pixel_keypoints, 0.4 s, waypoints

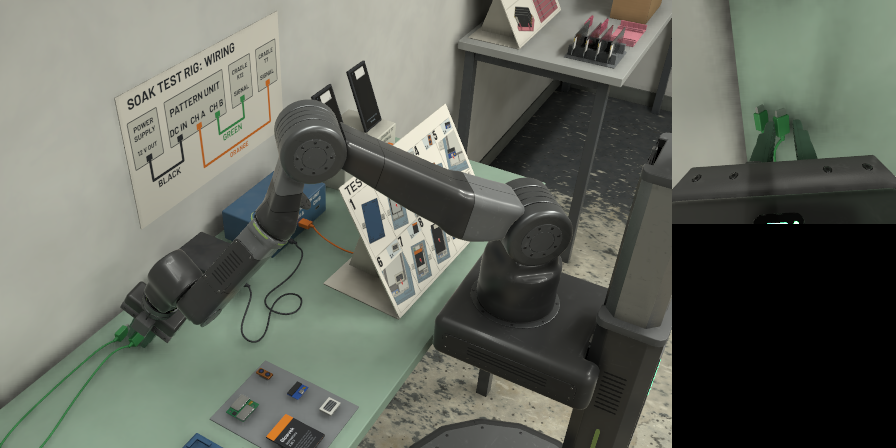R -381 217 1463, -46 57 69, 79 61 2, 22. Base. Camera 1074, -1 -80 -60

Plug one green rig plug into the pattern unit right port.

R319621506294659506309676505 B500500500
